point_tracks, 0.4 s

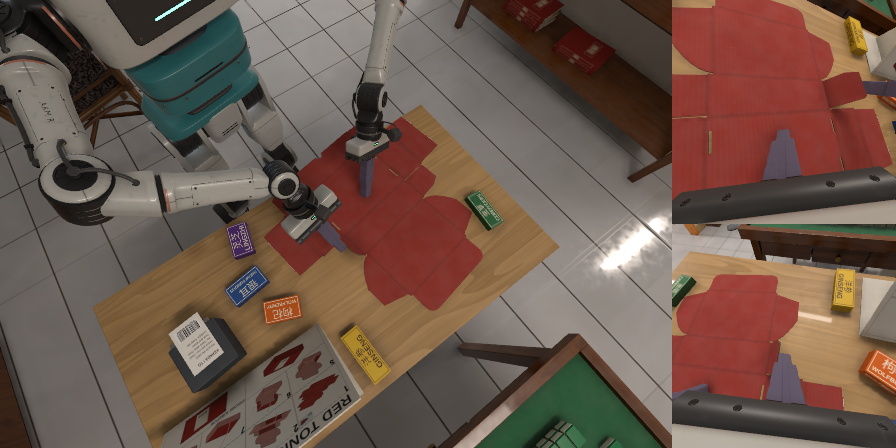R 10 54 784, 45 54 71, -71 70 -8, 0. L 84 -92 892, 1 79 62, -67 47 -58, 0. Base. Camera 1600, -1 -33 -94
0: (315.1, 218.4, 0.699)
1: (341.6, 241.9, 0.785)
2: (336.0, 247.5, 0.783)
10: (366.8, 151.7, 0.817)
11: (362.3, 192.1, 0.886)
12: (366.5, 189.3, 0.898)
base: (0.000, 0.000, 0.000)

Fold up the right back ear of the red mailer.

0: (332.0, 206.1, 0.719)
1: (357.3, 229.0, 0.805)
2: (351.8, 234.5, 0.804)
10: (366.4, 153.2, 0.827)
11: (361.8, 192.7, 0.897)
12: (366.0, 189.8, 0.909)
